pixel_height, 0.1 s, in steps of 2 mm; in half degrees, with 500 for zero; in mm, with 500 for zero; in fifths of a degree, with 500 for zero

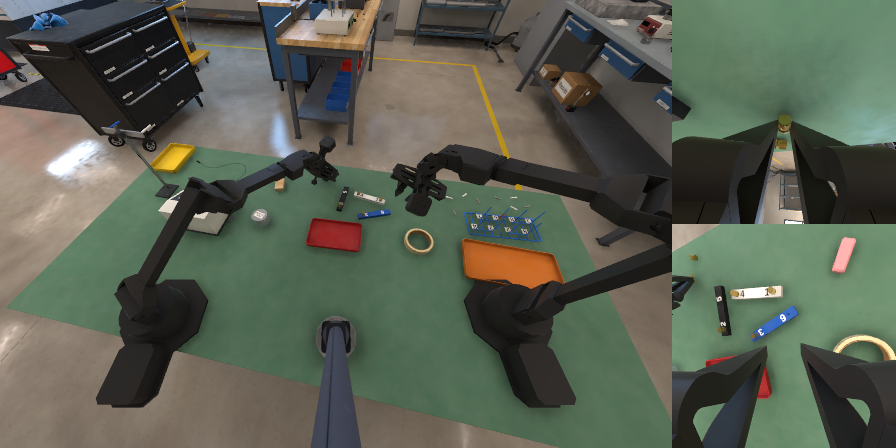R 200 510 456, -23 94 26, 91 30 -29, 30. L -32 638 685, 32 82 47, -83 0 56, 11. Head 0 55. Camera 1508, 0 82 57, 100 0 0

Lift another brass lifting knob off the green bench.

L326173441500500500495
